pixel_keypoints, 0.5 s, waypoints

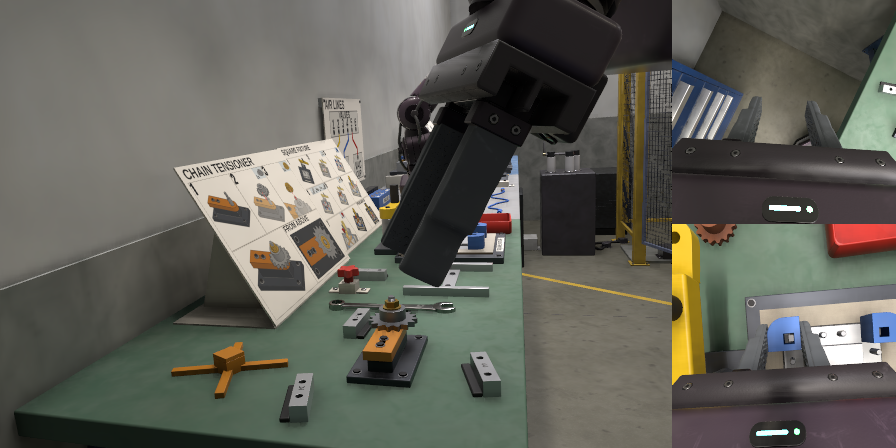R 228 -13 1344, 22 75 63, 95 -1 -31, 33. L 42 10 287, -43 89 14, -7 -18 98, 48. Base. Camera 319, -8 -98 -18

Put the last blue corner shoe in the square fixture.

R586432498584491496600490500 L686203501 B500500500
